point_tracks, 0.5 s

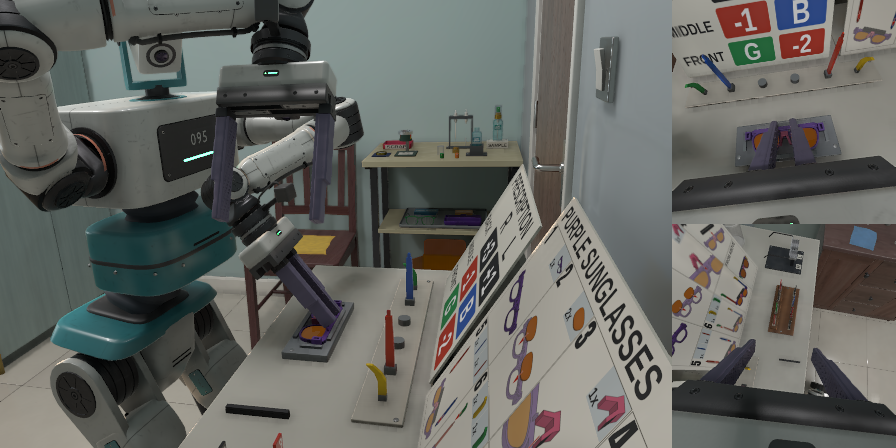R -75 -15 623, -6 98 -17, -97 -2 23, 101. L -12 144 906, 63 77 9, -23 30 -93, 21. Base. Camera 438, -6 -95 -29
0: (275.1, 107.2, 0.644)
1: (319.8, 210.2, 0.609)
2: (216.6, 209.2, 0.637)
10: (279.8, 255.5, 0.895)
11: (324.2, 318.3, 0.887)
12: (330.5, 307.0, 0.925)
base: (0.000, 0.000, 0.000)

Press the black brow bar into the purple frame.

0: (273.5, 123.7, 0.651)
1: (317.6, 226.6, 0.616)
2: (215.6, 224.8, 0.644)
10: (280.4, 243.5, 0.893)
11: (324.9, 306.3, 0.885)
12: (331.1, 295.5, 0.923)
base: (0.000, 0.000, 0.001)
